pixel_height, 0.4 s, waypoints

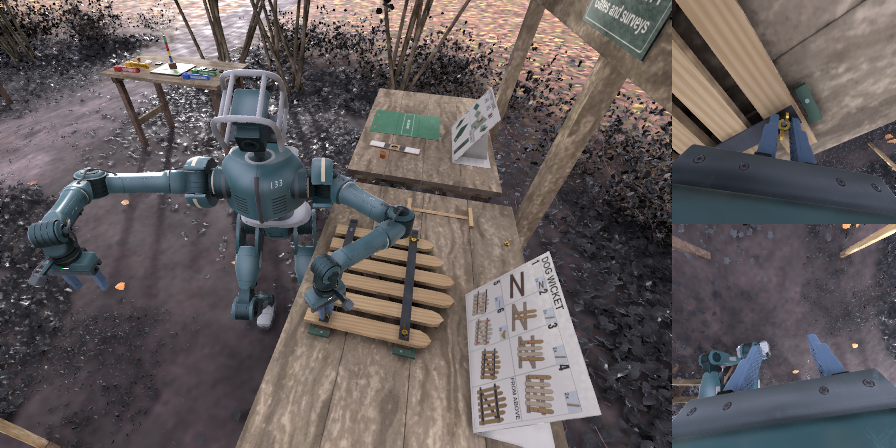R -687 780 565, 0 100 0, -100 0 -1, 64. L -13 866 538, 0 100 0, -84 0 -54, 16. Base. Camera 922, 1 68 73, 100 -2 0

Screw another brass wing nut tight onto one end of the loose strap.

R090284141 L325312056500582500485 B500500500
